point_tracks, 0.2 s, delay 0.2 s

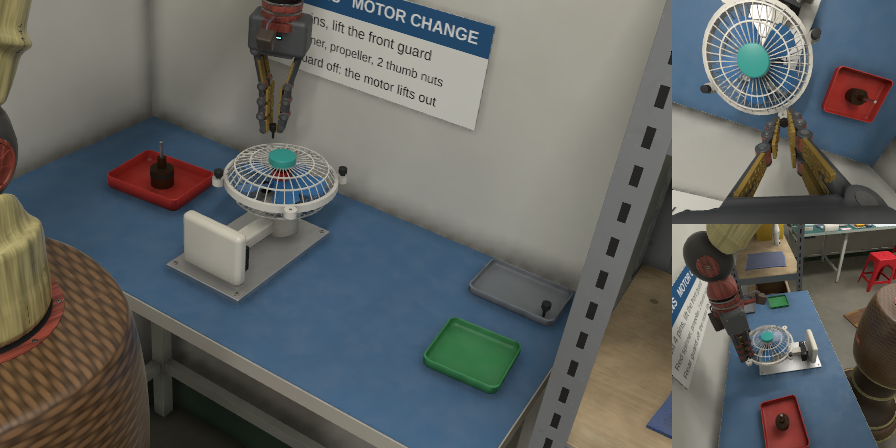R -102 -173 1370, -11 84 54, -98 -19 10, 11. Base. Camera 1565, 9 -84 -54
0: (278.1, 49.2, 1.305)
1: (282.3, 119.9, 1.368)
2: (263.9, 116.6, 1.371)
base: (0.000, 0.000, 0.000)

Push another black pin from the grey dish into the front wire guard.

0: (279.2, 49.7, 1.304)
1: (280.1, 119.8, 1.368)
2: (268.3, 117.6, 1.370)
